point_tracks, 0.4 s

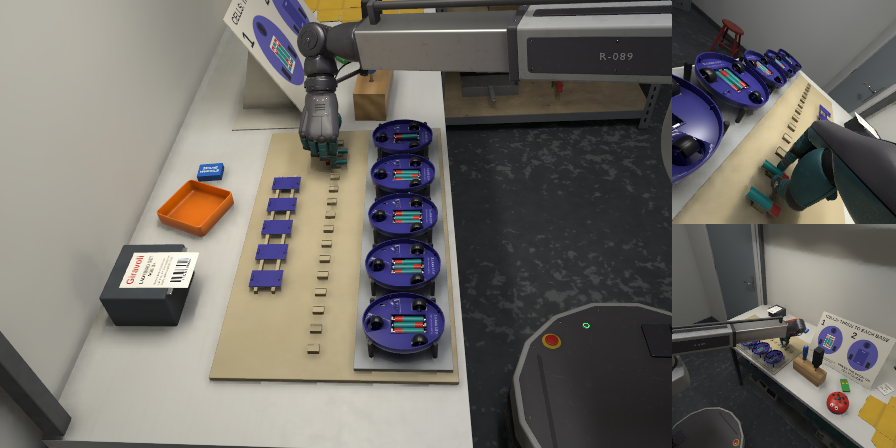R -6 -131 1221, 10 71 69, -9 70 -71, 0, tips 15 37 122, 17 58 121, 6 33 80, -8 30 72, -17 30 63. Base. Camera 778, -10 -72 -69
0: (325.2, 108.6, 1.138)
1: (332.3, 155.4, 1.229)
2: (331.4, 161.6, 1.214)
3: (0.015, 0.037, 0.122)
4: (0.017, 0.058, 0.121)
5: (0.006, 0.033, 0.080)
6: (-0.008, 0.030, 0.072)
7: (-0.017, 0.030, 0.063)
base: (0.000, 0.000, 0.000)

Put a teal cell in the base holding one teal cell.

0: (325.0, 105.4, 1.134)
1: (332.1, 152.7, 1.225)
2: (331.2, 158.8, 1.210)
3: (0.016, 0.043, 0.120)
4: (0.017, 0.053, 0.121)
5: (0.006, 0.033, 0.076)
6: (-0.008, 0.029, 0.067)
7: (-0.016, 0.031, 0.060)
